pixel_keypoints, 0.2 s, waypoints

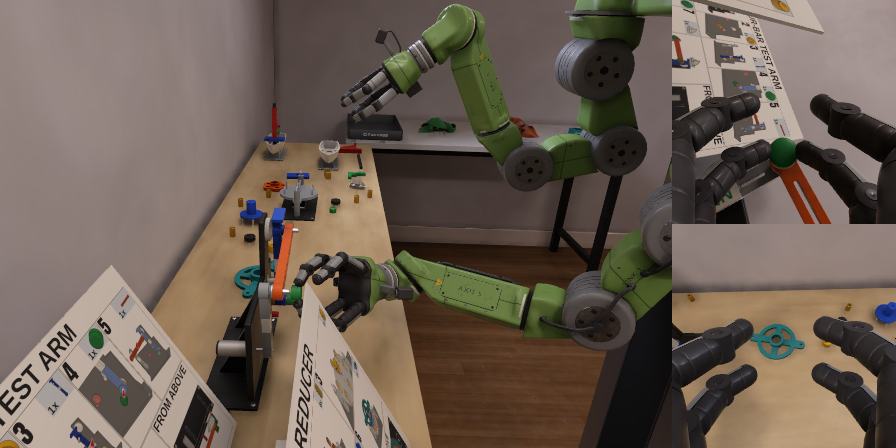R 34 -240 1021, -81 53 25, 2 -39 92, 39, tips 18 -27 146, 18 28 147, -18 28 146, -18 -28 146. L -36 101 714, -66 2 -75, 3 -100 -6, 33, tips 18 25 147, 18 -24 147, -18 -16 145, -18 16 145. Base. Camera 1375, 3 -92 -39

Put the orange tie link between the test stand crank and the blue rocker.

R565271500516328500515320500t500500500i500500500m500500500r500500500 L523589500470574499469632500t500500500i500500500m500517493r500483493 B500500500
